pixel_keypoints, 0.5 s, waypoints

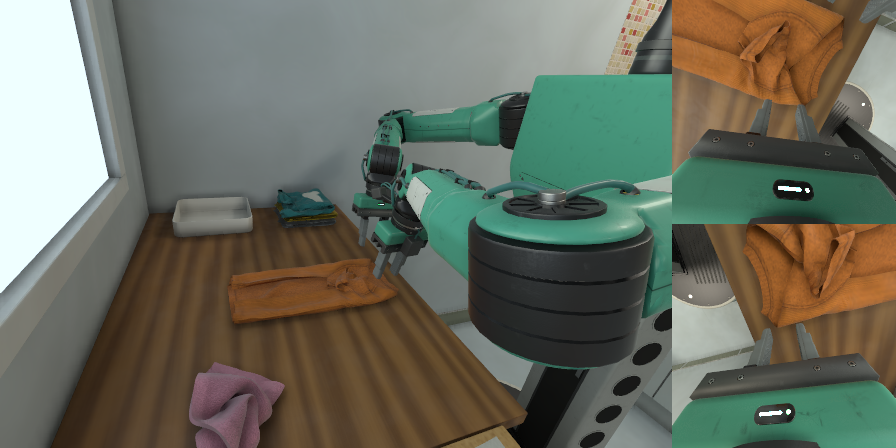R 89 44 829, -13 94 32, -95 -3 -30, 36. L 110 100 693, -23 81 53, 87 -8 50, 36. Base. Camera 1227, 8 -91 -41

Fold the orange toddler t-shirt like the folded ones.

R543473512545538512525539508 L576515540567577534546579544 B500500500
